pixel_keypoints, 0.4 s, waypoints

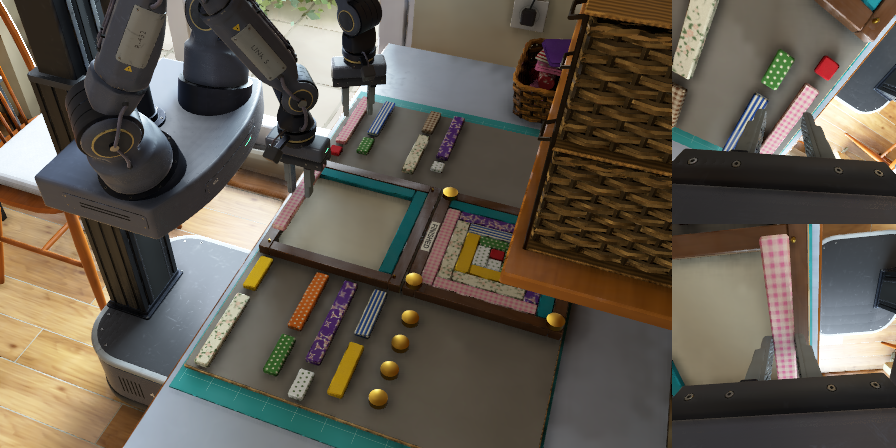R -68 -70 1336, 1 72 70, -93 -25 27, 24. L 48 -251 1519, 1 72 70, -100 7 -7, 40. Camera 1716, -1 -71 -70

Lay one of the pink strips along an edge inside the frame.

R462367503469443506460439501 L519238522505307525531312516
